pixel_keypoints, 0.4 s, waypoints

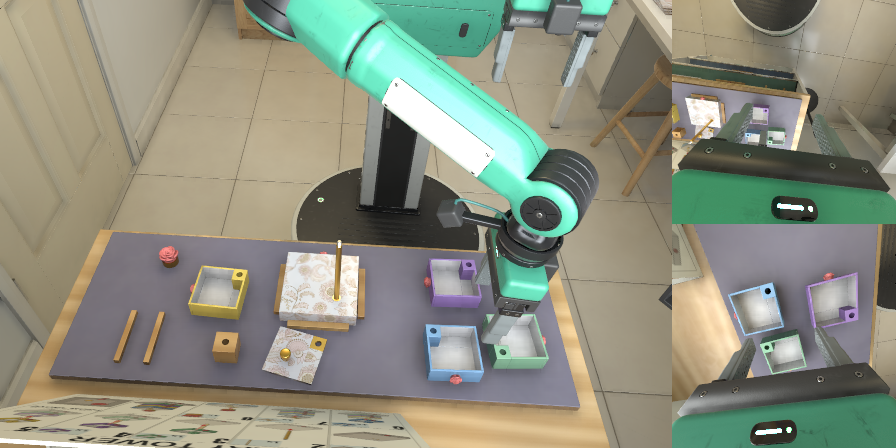R 200 107 698, -11 67 74, 9 -73 68, 82. L 263 -201 708, -2 68 74, 100 8 -4, 82. Base. Camera 1432, 3 -68 -74

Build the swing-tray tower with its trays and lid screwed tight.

R727559511696695508677596508 L725143500 B500500500
